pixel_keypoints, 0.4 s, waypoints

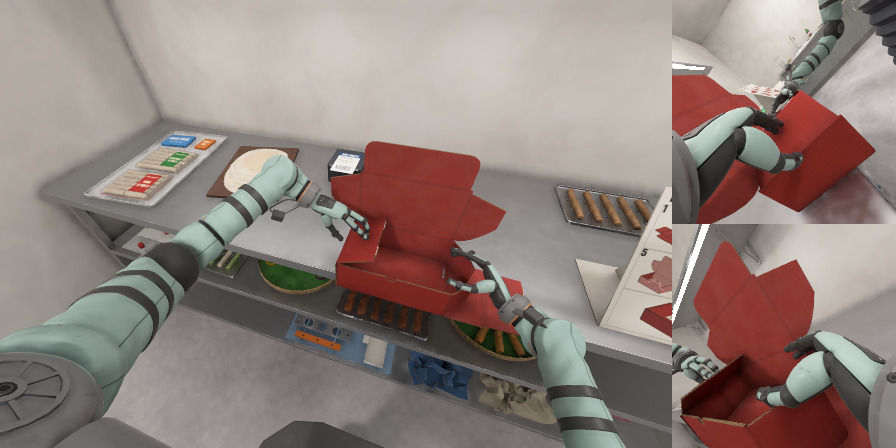R 254 100 598, -93 -15 34, 32 -77 55, 67, tips 19 9 104, 18 89 104, 0 88 100. L 24 28 654, 35 74 57, -88 5 48, 51, tips 17 -26 104, 18 -91 104, 4 -88 104. Base. Head 19 41. Camera 1441, -2 -71 -70

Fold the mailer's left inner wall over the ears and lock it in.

R677587510612598504617542511t493498500i500500500m497500501 L506470506500524513524529533t500501500i499504501m500501500 B500500500 E499500
